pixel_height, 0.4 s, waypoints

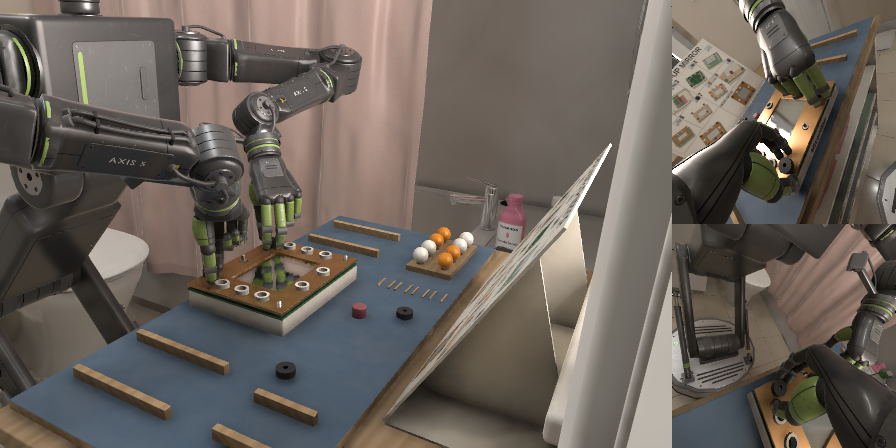R -177 358 774, -1 100 0, -14 0 99, 28, tips 15 25 125, 24 69 125, 6 68 126, -10 40 66, -21 39 59. L -108 359 906, 1 100 0, -41 0 91, 29, tips 16 -25 124, 24 -68 125, 6 -69 125, -10 -40 65, -21 -39 59. Base. Camera 423, 1 34 94, 100 -3 0

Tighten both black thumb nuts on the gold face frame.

R211267064500501500475t502516496i500491499m500490497r500500499l500500500 L266237064500501500488t499495500i500505500m500504500r500500501l500500500 B500500500
